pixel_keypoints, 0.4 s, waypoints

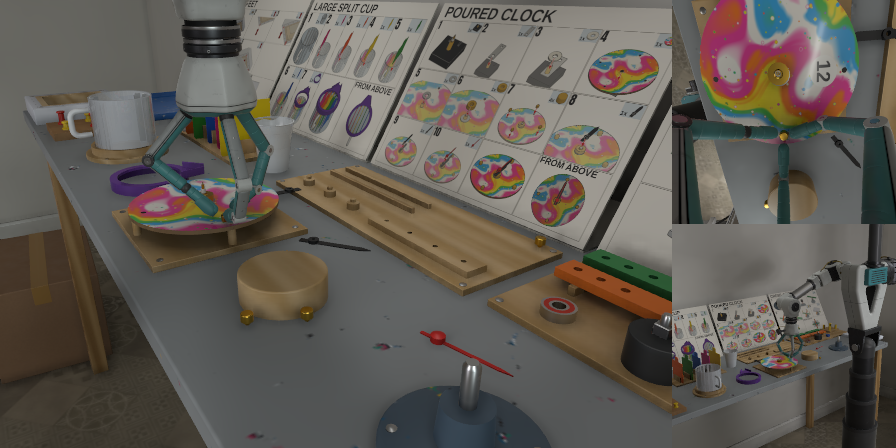R -129 9 650, 0 92 40, 100 2 -5, 17, tips 0 -15 167, 13 8 167, -13 7 167. Camera 284, 0 -92 -39

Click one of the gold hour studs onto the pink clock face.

R384357498378505498405506498t500502501i498499501m502499501
